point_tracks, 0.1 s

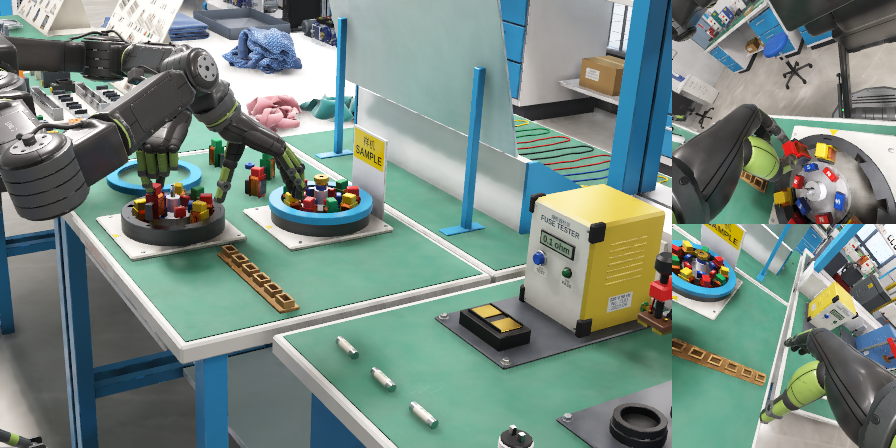R -121 -50 1539, -3 92 39, 93 -11 35, 96, tips 15 -12 123, 21 106 124, 4 106 125, -13 107 122, -28 104 102. L -323 -70 1783, -4 93 37, 35 -33 88, 9, tips 16 -30 124, 16 -62 125, 7 -45 63, -10 -43 56, -22 -42 50. Base. Camera 733, 3 -92 -38
0: (256.3, 115.8, 1.493)
1: (219.8, 194.8, 1.519)
2: (291.9, 187.0, 1.559)
3: (0.015, -0.012, 0.123)
4: (0.021, 0.106, 0.124)
5: (0.004, 0.106, 0.125)
6: (-0.013, 0.107, 0.122)
7: (-0.028, 0.104, 0.102)
10: (152.6, 118.7, 1.739)
11: (158.3, 181.3, 1.796)
12: (150.1, 186.1, 1.770)
13: (0.016, -0.030, 0.124)
14: (0.016, -0.062, 0.125)
15: (0.007, -0.045, 0.063)
16: (-0.010, -0.043, 0.056)
17: (-0.022, -0.042, 0.050)
base: (0.000, 0.000, 0.000)

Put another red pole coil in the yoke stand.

0: (256.4, 116.1, 1.492)
1: (219.8, 195.0, 1.518)
2: (291.9, 187.3, 1.559)
10: (152.8, 118.3, 1.738)
11: (157.2, 181.6, 1.792)
12: (151.6, 185.0, 1.774)
13: (0.017, -0.041, 0.121)
14: (0.017, -0.052, 0.122)
16: (-0.011, -0.043, 0.056)
